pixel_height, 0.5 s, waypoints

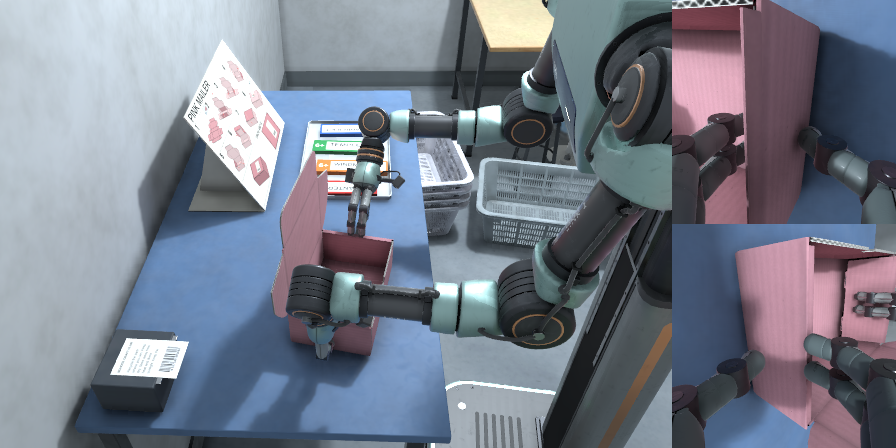R 29 803 917, -18 68 -71, -15 -74 -66, 28, tips 0 -23 145, 12 23 147, -12 23 147. L -28 838 668, 10 91 40, -21 41 -88, 26, tips 0 19 144, 12 -24 146, -12 -24 146. Base. Camera 877, -2 65 76, 100 2 0

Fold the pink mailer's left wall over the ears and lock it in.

R358233064503500498485i500486497m500487497 L329334038505500499481t500492497i500514496m500515496 B500500500
